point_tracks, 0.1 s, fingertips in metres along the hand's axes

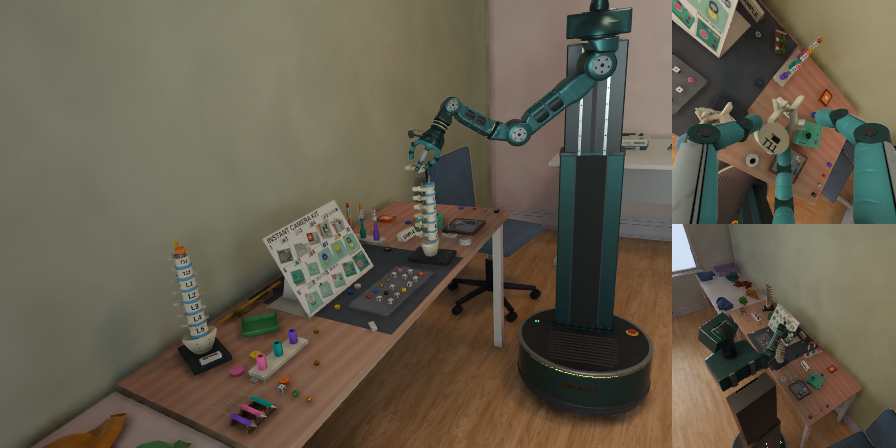R 327 -232 1969, -29 71 64, 40 -52 76, 56, tips 0 -38 152, 43 25 152, -19 11 154. Base. Camera 841, -12 -94 -33
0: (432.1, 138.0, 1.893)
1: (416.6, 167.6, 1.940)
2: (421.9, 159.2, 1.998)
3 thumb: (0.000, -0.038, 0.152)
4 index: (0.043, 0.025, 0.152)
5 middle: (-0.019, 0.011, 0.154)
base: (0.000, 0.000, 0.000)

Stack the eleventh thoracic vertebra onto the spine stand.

0: (431.6, 133.5, 1.848)
1: (415.9, 163.4, 1.894)
2: (418.6, 156.7, 1.943)
3 thumb: (0.000, -0.025, 0.149)
4 index: (0.043, 0.025, 0.153)
5 middle: (-0.005, 0.003, 0.147)
